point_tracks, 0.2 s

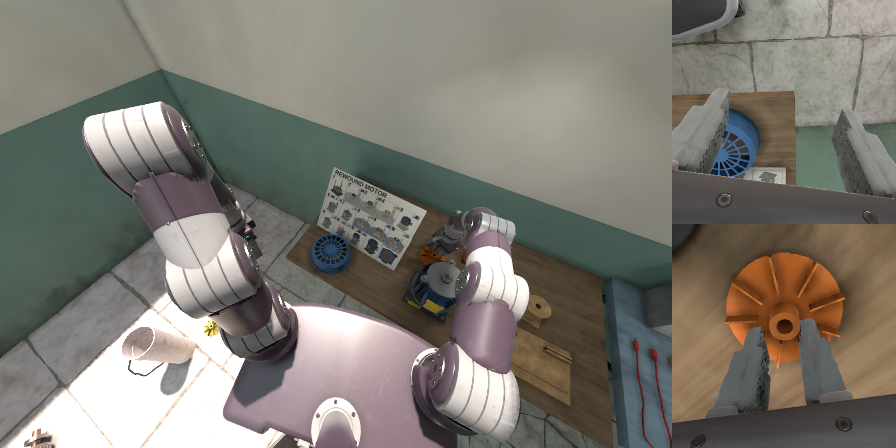R 435 118 961, 0 57 82, -46 -73 50, 26. L -274 69 706, 0 56 83, -72 -57 39, 80. Base. Camera 917, 0 -57 -82
0: (447.8, 236.1, 0.862)
1: (440.1, 254.9, 0.949)
2: (432.6, 246.3, 0.973)
10: (233.6, 223.5, 0.607)
11: (239.2, 235.5, 0.725)
12: (257.2, 254.9, 0.686)
base: (0.000, 0.000, 0.000)

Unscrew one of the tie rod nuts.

0: (453.3, 230.8, 0.819)
1: (444.4, 251.2, 0.906)
2: (437.0, 242.1, 0.930)
10: (233.6, 223.6, 0.606)
11: (239.2, 235.5, 0.725)
12: (257.2, 254.9, 0.686)
